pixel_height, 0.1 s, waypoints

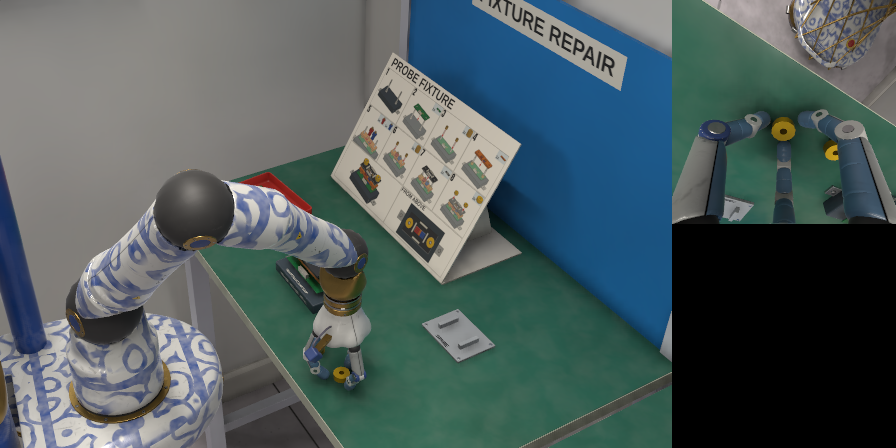R 10 1114 1092, -1 100 0, -50 -1 87, 37, tips 0 -27 147, 23 14 147, -23 13 147. Base. Camera 1131, 0 60 80, 100 0 0

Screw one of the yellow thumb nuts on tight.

R340371018501499500490t500505500i495497500m505497500 B500500500
